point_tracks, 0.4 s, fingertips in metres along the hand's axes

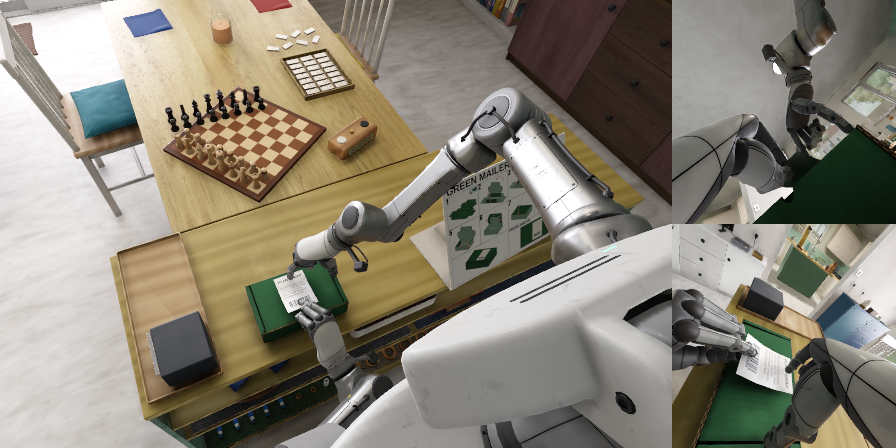R -59 126 1062, -4 58 81, -100 0 -4, 60, tips 10 -1 134, 16 103 135, 7 47 80, -11 43 72. L -79 191 1014, -66 -43 62, 8 78 62, 0, tips 18 -46 134, 18 -57 135, 7 -48 68, -11 -47 60. Base. Camera 1779, 6 -57 -82
0: (310.4, 248.4, 0.965)
1: (327.2, 274.3, 1.064)
2: (294.7, 274.5, 1.060)
3 thumb: (0.010, -0.001, 0.134)
4 index: (0.016, 0.103, 0.135)
5 middle: (0.007, 0.047, 0.080)
6 ring: (-0.011, 0.043, 0.072)
10: (334.9, 335.1, 0.939)
11: (301.8, 307.6, 1.020)
12: (300.7, 301.9, 1.008)
13 thumb: (0.018, -0.046, 0.134)
14 index: (0.018, -0.057, 0.135)
15 middle: (0.007, -0.048, 0.068)
16 ring: (-0.011, -0.047, 0.060)
base: (0.000, 0.000, 0.000)

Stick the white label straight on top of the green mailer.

0: (310.9, 252.1, 0.977)
1: (327.2, 277.3, 1.077)
2: (295.1, 277.4, 1.073)
4 index: (0.016, 0.103, 0.136)
10: (335.1, 335.0, 0.940)
11: (302.0, 307.5, 1.020)
12: (301.0, 301.9, 1.008)
13 thumb: (0.020, -0.065, 0.126)
14 index: (0.022, -0.039, 0.127)
16 ring: (-0.011, -0.046, 0.060)
